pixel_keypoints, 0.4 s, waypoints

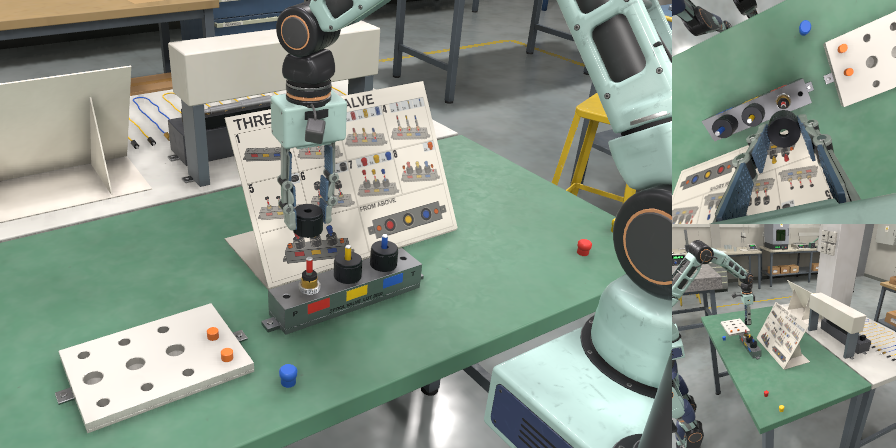R -43 -20 1051, -3 86 51, -92 18 -35, 44. Base. Camera 695, 2 -86 -50

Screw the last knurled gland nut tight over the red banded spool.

R473394494481489503463512485 B500500500
